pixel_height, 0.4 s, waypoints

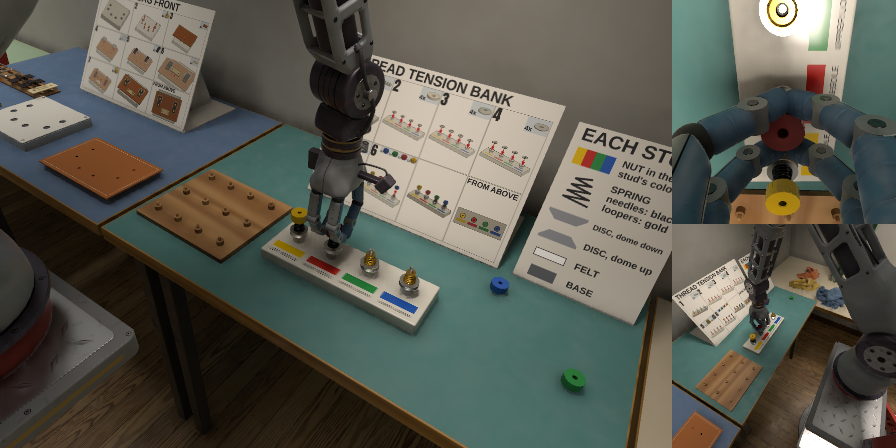R 26 489 606, -1 100 0, -51 -1 -86, 0, tips 20 -3 143, 18 6 144, -18 7 146, -18 -7 146. Base. Camera 575, 4 62 79, 100 -6 0

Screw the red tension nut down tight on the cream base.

R334227087500503499524t498484504i500514503m500514501r500488501 B500499500
